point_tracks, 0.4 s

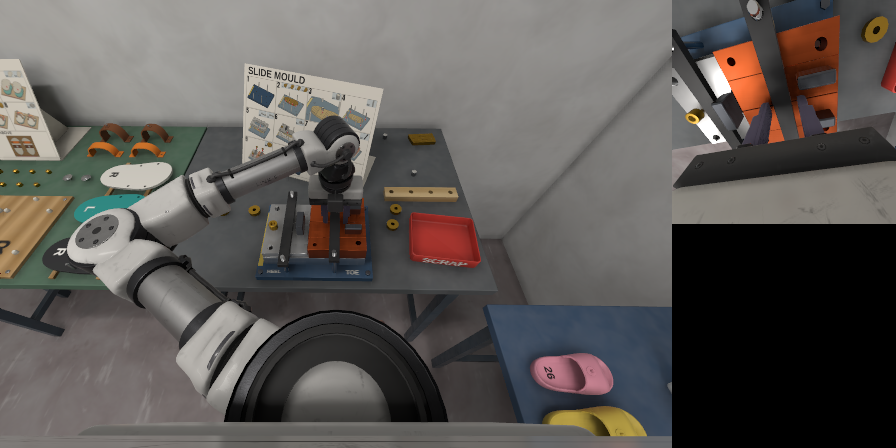R -1 -16 649, -1 58 82, 100 2 0, 37. Base. Head 0 54. Camera 612, 0 -58 -81
0: (334.8, 181.5, 0.551)
1: (322.7, 216.4, 0.649)
2: (346.2, 216.7, 0.649)
base: (0.000, 0.000, 0.000)
head: (0.001, 0.949)

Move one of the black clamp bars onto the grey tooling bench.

0: (334.4, 183.0, 0.554)
1: (330.0, 217.5, 0.652)
2: (338.2, 217.7, 0.652)
head: (-0.001, 0.948)
